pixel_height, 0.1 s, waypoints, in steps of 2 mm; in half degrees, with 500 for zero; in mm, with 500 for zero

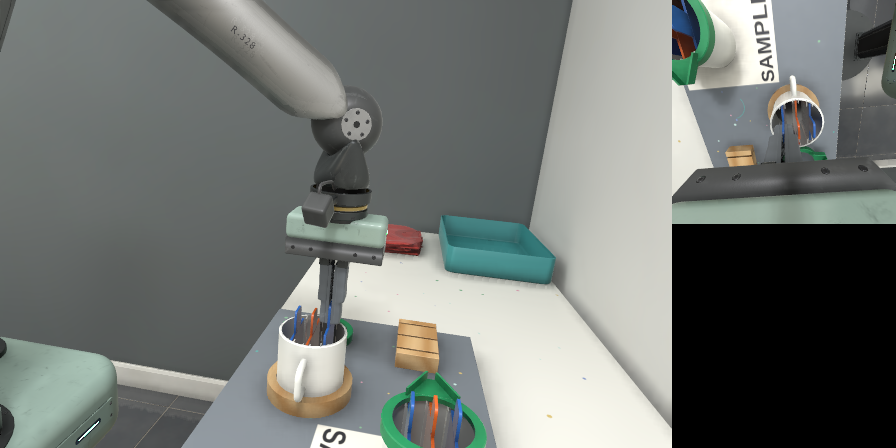R 12 237 495, 0 100 0, -98 0 18, 2. Camera 1200, 2 25 97, 100 -8 0

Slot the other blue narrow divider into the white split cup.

R329320476500501499498
